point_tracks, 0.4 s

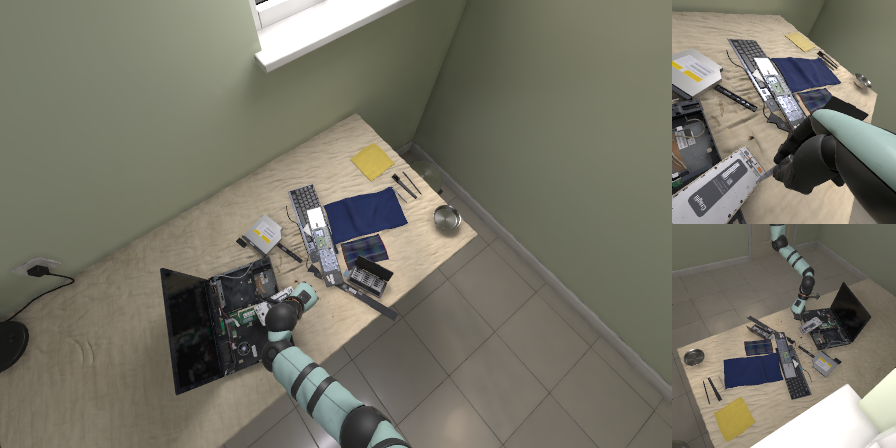R -129 249 886, -24 47 85, 59 -62 51, 0, tips 15 38 124, 21 54 125, 5 50 124, -12 43 55, -28 40 51. Base. Camera 1777, 0 -38 -93
0: (301.3, 288.5, 0.784)
1: (294.4, 300.1, 0.881)
2: (298.4, 295.5, 0.891)
3: (0.015, 0.038, 0.124)
4: (0.021, 0.054, 0.125)
5: (0.005, 0.050, 0.124)
6: (-0.012, 0.043, 0.055)
7: (-0.028, 0.040, 0.051)
base: (0.000, 0.000, 0.000)

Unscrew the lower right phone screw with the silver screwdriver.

0: (301.2, 288.7, 0.782)
1: (294.3, 300.4, 0.879)
2: (298.3, 295.7, 0.889)
3: (0.017, 0.053, 0.118)
4: (0.020, 0.040, 0.119)
5: (0.005, 0.048, 0.123)
6: (-0.012, 0.042, 0.056)
7: (-0.027, 0.040, 0.051)
